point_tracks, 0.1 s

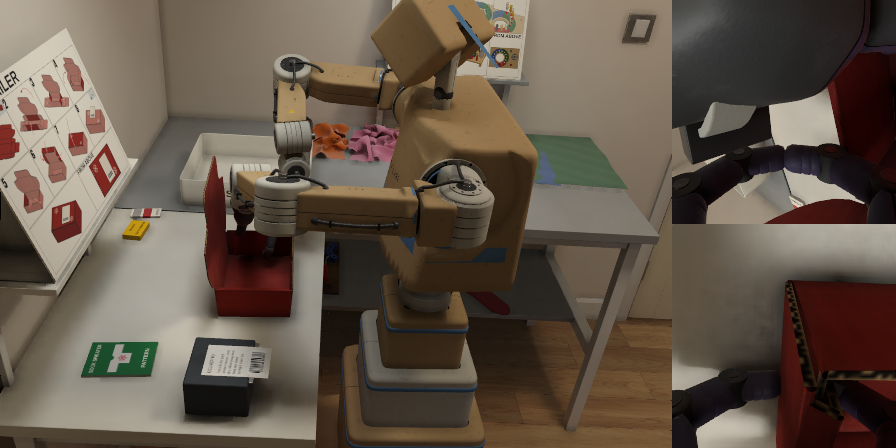R -171 72 1555, -33 85 42, 7 46 -88, 6, tips 0 -9 127, 0 14 129. L -211 -19 1536, -14 20 97, -25 94 -23, 0, tips 0 7 130, 0 -5 131. Base. Camera 1680, 6 -85 -52
0: (278.0, 210.1, 1.505)
1: (263.6, 250.4, 1.567)
2: (263.3, 255.8, 1.544)
3: (0.000, -0.009, 0.127)
4: (0.000, 0.014, 0.129)
10: (245.9, 203.3, 1.419)
11: (244.3, 219.0, 1.533)
12: (246.7, 211.0, 1.538)
13: (0.000, 0.007, 0.130)
14: (0.000, -0.005, 0.131)
base: (0.000, 0.000, 0.000)

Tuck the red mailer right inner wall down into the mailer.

0: (278.0, 210.6, 1.506)
1: (263.6, 251.5, 1.564)
2: (263.4, 255.7, 1.547)
3: (0.000, 0.001, 0.122)
4: (0.000, -0.005, 0.116)
10: (246.6, 209.6, 1.422)
11: (244.9, 224.9, 1.536)
12: (247.3, 217.0, 1.541)
13: (0.000, 0.006, 0.129)
14: (0.000, -0.001, 0.129)
